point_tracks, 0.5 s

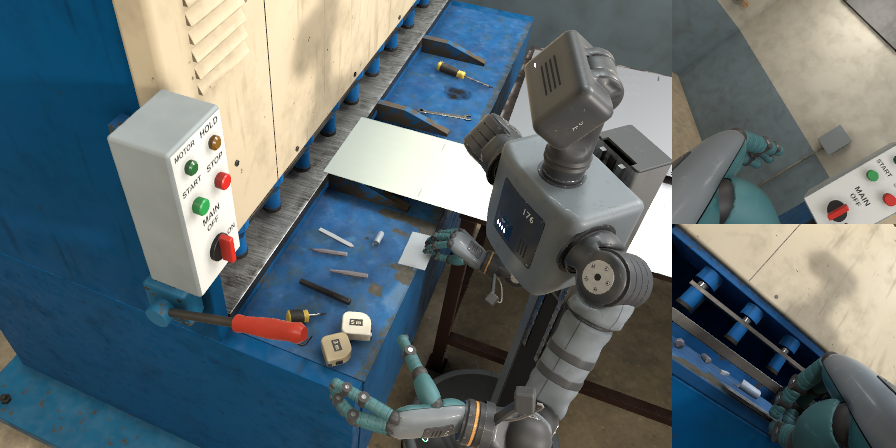R 237 69 1594, -76 7 64, -46 -76 -46, 0, tips 15 40 124, 21 53 125, 4 54 125, -13 51 122, -28 51 109. L 49 192 853, -60 -64 47, 79 -44 42, 96, tips 15 12 123, 21 -106 124, 4 -106 125, -13 -107 122, -28 -104 102. Camera 1200, 1 -70 -72
0: (470.8, 247.8, 1.517)
1: (429.8, 253.0, 1.599)
2: (426.7, 247.2, 1.590)
3: (0.015, 0.040, 0.124)
4: (0.021, 0.053, 0.125)
5: (0.004, 0.054, 0.125)
6: (-0.013, 0.051, 0.122)
7: (-0.028, 0.051, 0.109)
10: (430.9, 434.5, 0.797)
11: (403.2, 341.8, 0.878)
12: (337.5, 387.2, 0.829)
13: (0.015, 0.012, 0.123)
14: (0.021, -0.106, 0.124)
15: (0.004, -0.106, 0.125)
16: (-0.013, -0.107, 0.122)
17: (-0.028, -0.104, 0.102)

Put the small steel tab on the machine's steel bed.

0: (469.1, 231.9, 1.483)
1: (427.4, 238.5, 1.565)
2: (424.2, 232.4, 1.556)
3: (0.017, 0.058, 0.116)
4: (0.021, 0.044, 0.121)
5: (0.004, 0.049, 0.123)
6: (-0.012, 0.046, 0.120)
7: (-0.027, 0.052, 0.109)
10: (430.9, 434.3, 0.797)
11: (403.2, 341.6, 0.878)
12: (337.5, 386.9, 0.829)
